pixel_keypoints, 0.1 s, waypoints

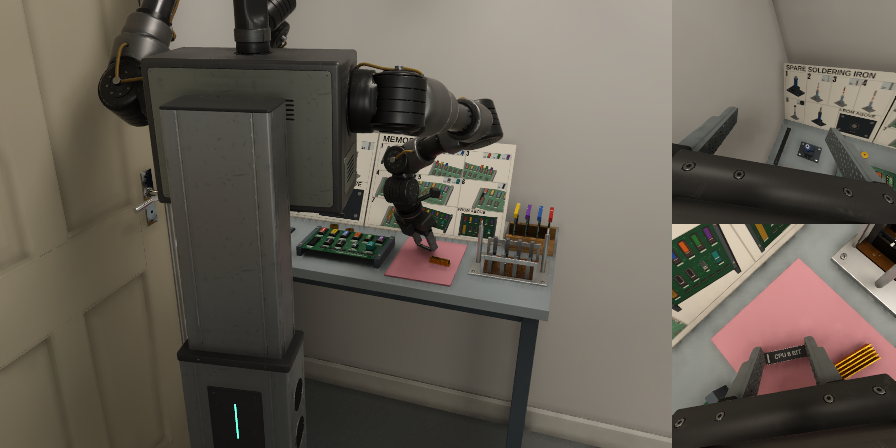R 253 53 1710, 40 68 62, 62 30 -72, 50. L -189 -407 1618, -16 25 96, 91 42 4, 110. Base. Camera 749, -1 -92 -39

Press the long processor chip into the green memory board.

R572476497575517495592526501 L431235500451287500407256500 B500500500
